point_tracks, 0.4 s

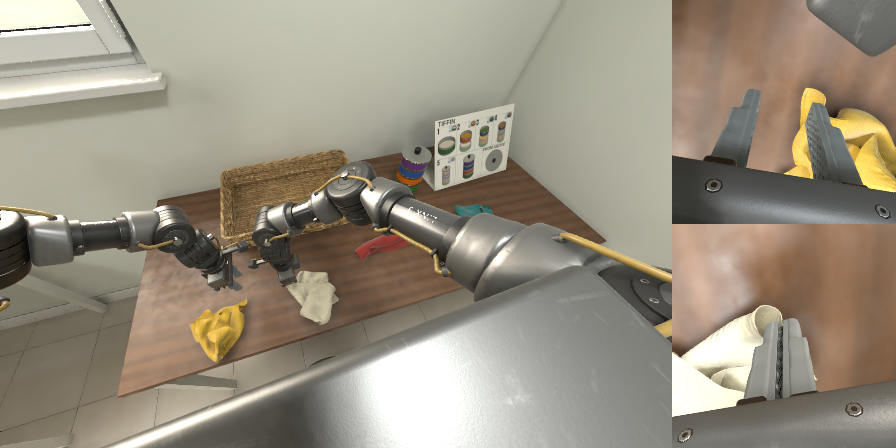R -157 184 785, 0 59 81, -36 -75 55, 2. L -307 177 723, 14 57 81, 29 76 -59, 36. Base. Camera 784, 0 -59 -81
0: (282.0, 261.2, 0.689)
1: (289.5, 280.4, 0.779)
2: (287.9, 274.7, 0.791)
10: (214.8, 262.9, 0.626)
11: (236.7, 288.0, 0.706)
12: (235.9, 271.8, 0.739)
base: (0.000, 0.000, 0.000)

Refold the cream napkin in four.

0: (285.0, 253.9, 0.665)
1: (292.7, 273.9, 0.757)
2: (290.1, 269.0, 0.767)
10: (214.8, 263.0, 0.626)
11: (236.7, 288.0, 0.706)
12: (236.0, 271.8, 0.739)
